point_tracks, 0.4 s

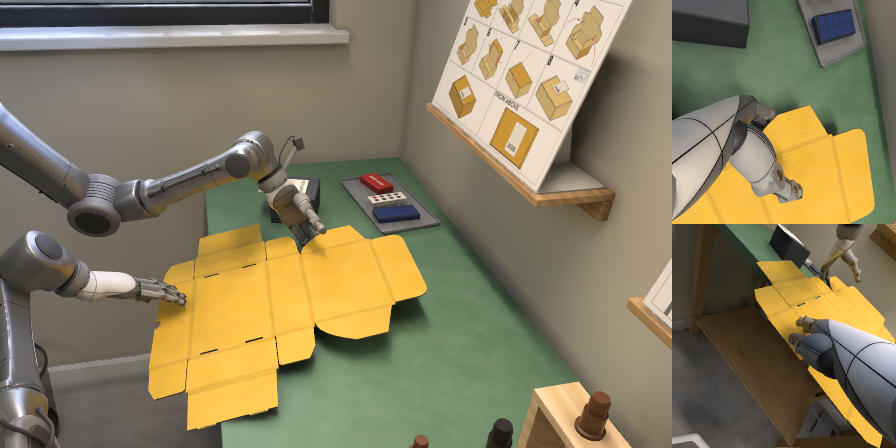R -405 190 1065, 1 85 53, 82 -31 48, 39, tips 30 104 101, 29 155 104, 5 164 112, -19 156 105. L -23 28 1168, 63 68 -37, -6 -43 -90, 84, tips 11 -1 133, 25 -101 135, 6 -101 135, -11 -102 131. Base. Camera 1495, 3 -86 -51
0: (109.8, 272.1, 1.001)
1: (108.4, 328.1, 1.051)
2: (139.1, 316.0, 1.079)
3: (0.030, 0.104, 0.101)
4: (0.029, 0.155, 0.104)
5: (0.005, 0.164, 0.112)
6: (-0.019, 0.156, 0.105)
10: (289.8, 198.4, 1.212)
11: (322.2, 225.5, 1.121)
12: (326.1, 245.9, 1.214)
13: (0.011, -0.001, 0.133)
14: (0.025, -0.101, 0.135)
15: (0.006, -0.101, 0.135)
16: (-0.011, -0.102, 0.131)
base: (0.000, 0.000, 0.000)

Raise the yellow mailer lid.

0: (132.8, 256.9, 0.997)
1: (130.0, 313.9, 1.047)
2: (160.6, 302.1, 1.075)
5: (0.005, 0.165, 0.110)
6: (-0.019, 0.156, 0.106)
10: (289.8, 198.3, 1.213)
11: (322.1, 225.4, 1.122)
12: (326.0, 245.8, 1.215)
13: (0.010, -0.001, 0.133)
14: (0.025, -0.101, 0.136)
16: (-0.011, -0.101, 0.131)
